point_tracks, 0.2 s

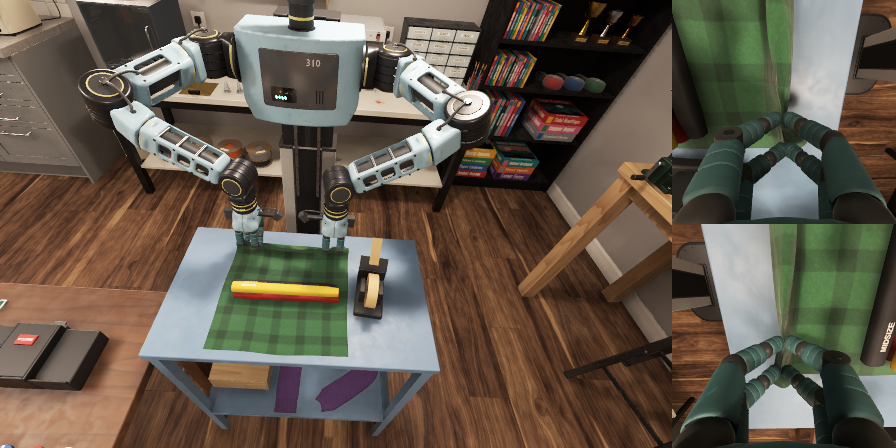R -228 49 835, -6 68 73, -4 73 -69, 0, tips 18 -7 131, 19 8 132, -19 4 131, -19 -11 131. L -9 63 842, -6 68 73, 5 -73 68, 0, tips 19 6 132, 19 -9 132, -19 -2 128, -19 7 129. Base. Camera 696, 6 -68 -73
0: (244.9, 209.6, 0.748)
1: (252.7, 238.1, 0.842)
2: (251.0, 243.7, 0.829)
3: (0.018, -0.007, 0.131)
4: (0.019, 0.008, 0.132)
5: (-0.019, 0.004, 0.131)
6: (-0.019, -0.011, 0.131)
10: (334.4, 215.6, 0.754)
11: (331.9, 243.1, 0.848)
12: (331.5, 248.7, 0.835)
13: (0.019, 0.006, 0.132)
14: (0.019, -0.009, 0.132)
15: (-0.019, -0.002, 0.128)
16: (-0.019, 0.007, 0.129)
base: (0.000, 0.000, 0.000)

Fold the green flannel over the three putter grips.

0: (245.4, 208.2, 0.752)
1: (253.1, 236.7, 0.846)
2: (251.4, 242.3, 0.832)
3: (0.019, 0.026, 0.108)
4: (0.019, -0.036, 0.093)
5: (-0.019, -0.037, 0.093)
6: (-0.019, 0.032, 0.095)
10: (334.5, 214.2, 0.758)
11: (332.0, 241.8, 0.852)
12: (331.6, 247.4, 0.838)
13: (0.018, -0.027, 0.108)
14: (0.019, 0.035, 0.094)
15: (-0.019, 0.032, 0.097)
16: (-0.019, -0.030, 0.098)
